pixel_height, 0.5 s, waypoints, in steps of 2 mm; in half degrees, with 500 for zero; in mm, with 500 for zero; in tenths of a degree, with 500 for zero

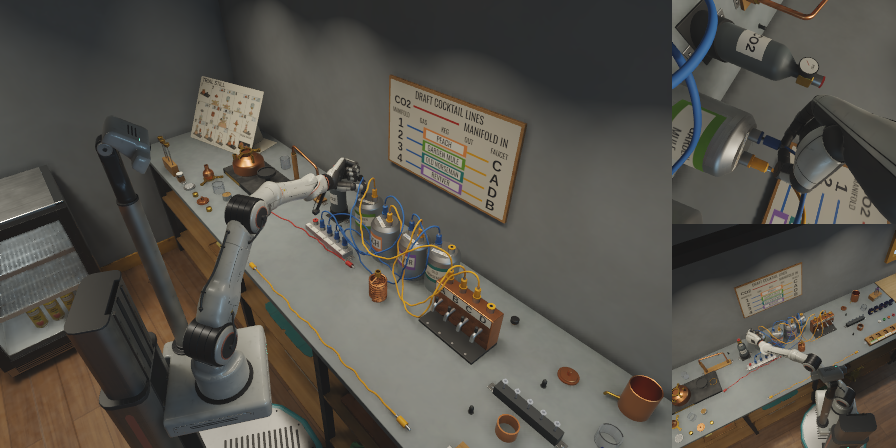R 65 990 1553, 94 31 14, -15 -1 99, 0, tips 24 53 154, 26 78 157, 10 62 91, -14 59 81, -31 59 74. Base. Camera 2029, -4 61 79, 100 6 0

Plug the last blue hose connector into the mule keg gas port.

R366185513t506531481i507470478m500502498r500502499l500500499 B500500500
